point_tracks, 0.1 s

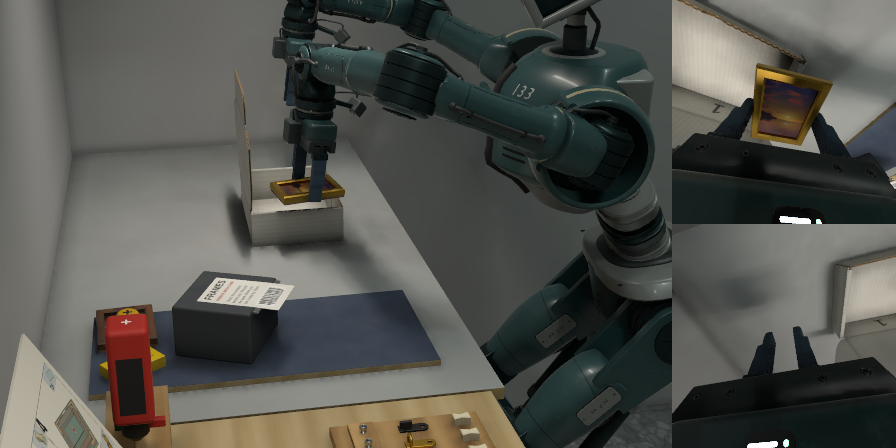R -89 -247 2062, -13 93 35, 18 37 -91, 26. L -49 -64 1765, -10 94 33, 34 35 -87, 80. Base. Camera 1505, -1 -93 -38
0: (297.1, 35.6, 2.020)
1: (288.1, 93.4, 2.083)
2: (291.3, 99.5, 2.041)
10: (312.6, 115.3, 1.725)
11: (315.2, 194.7, 1.721)
12: (296.3, 175.7, 1.808)
base: (0.000, 0.000, 0.000)

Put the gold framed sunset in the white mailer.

0: (297.2, 35.6, 2.020)
1: (288.1, 93.4, 2.083)
2: (291.3, 99.5, 2.041)
10: (305.7, 105.9, 1.778)
11: (304.8, 182.5, 1.777)
12: (292.0, 165.0, 1.861)
